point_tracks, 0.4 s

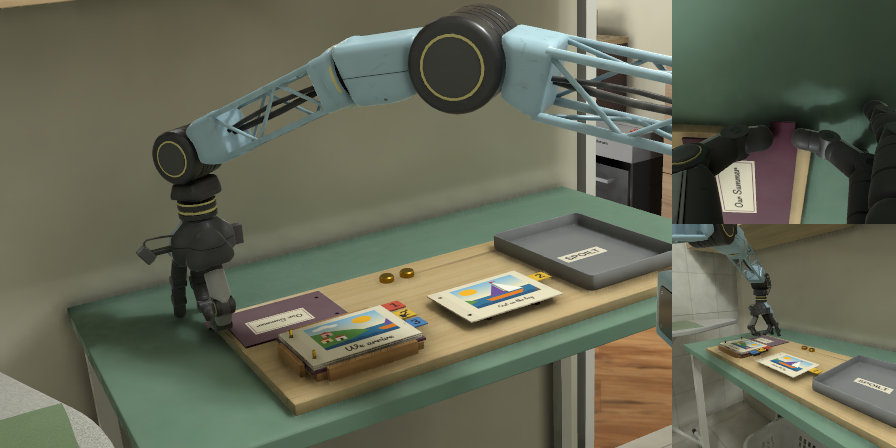R -194 155 1362, 9 95 31, -44 -24 87, 18, tips 0 -23 159, 30 95 176, 0 18 161, -30 95 176. Camera 574, -9 -95 -31
0: (202.7, 249.9, 1.325)
1: (216.9, 324.6, 1.345)
2: (209.4, 316.5, 1.378)
3: (0.000, -0.023, 0.159)
4: (0.030, 0.095, 0.176)
5: (0.000, 0.018, 0.161)
6: (-0.030, 0.095, 0.176)

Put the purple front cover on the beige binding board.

0: (203.4, 251.9, 1.326)
1: (218.3, 327.2, 1.343)
2: (209.4, 317.5, 1.383)
3: (0.000, -0.028, 0.159)
4: (0.030, 0.096, 0.176)
5: (0.000, 0.023, 0.161)
6: (-0.030, 0.096, 0.176)
